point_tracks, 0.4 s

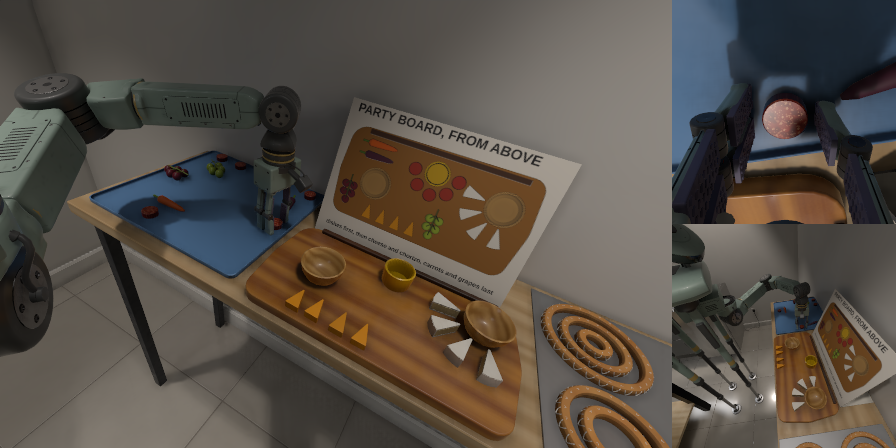R -138 -11 682, -16 79 59, 61 -39 69, 44. Base. Camera 435, 16 -80 -58
0: (276.7, 171.0, 0.612)
1: (263.3, 223.8, 0.659)
2: (284.5, 213.1, 0.704)
base: (0.000, 0.000, 0.000)

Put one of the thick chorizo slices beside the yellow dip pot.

0: (276.7, 171.0, 0.612)
1: (266.7, 222.0, 0.666)
2: (281.3, 214.7, 0.697)
